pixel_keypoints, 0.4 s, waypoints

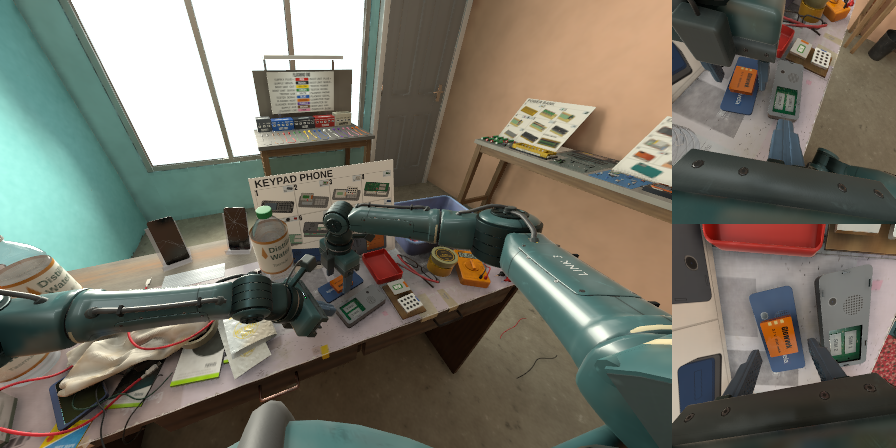R 6 155 625, -1 81 59, 60 48 -65, 64. L -15 196 512, 57 38 73, 56 48 -68, 0. Base. Head -14 36. Camera 532, 0 -81 -59

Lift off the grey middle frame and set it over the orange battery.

R534546400517580421543616401 L455618499
